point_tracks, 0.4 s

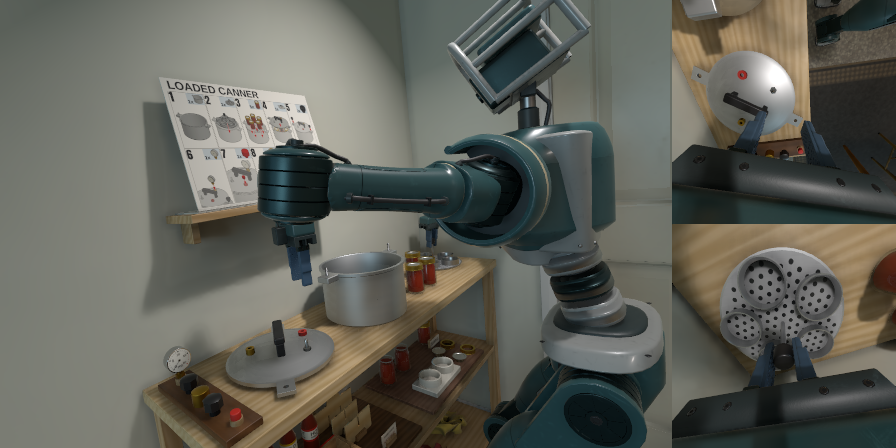R 398 82 1433, 4 97 23, -78 18 -60, 23. L -73 112 727, 13 99 11, 45 4 -89, 50. Base. Camera 397, -12 -98 -13
0: (431.2, 214.5, 1.406)
1: (433.7, 241.6, 1.446)
2: (427.4, 243.8, 1.420)
10: (292.4, 220.0, 0.714)
11: (306.7, 279.1, 0.696)
12: (294.5, 273.0, 0.759)
base: (0.000, 0.000, 0.000)

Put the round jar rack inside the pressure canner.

0: (430.6, 210.1, 1.401)
1: (431.5, 238.0, 1.435)
2: (428.5, 238.9, 1.423)
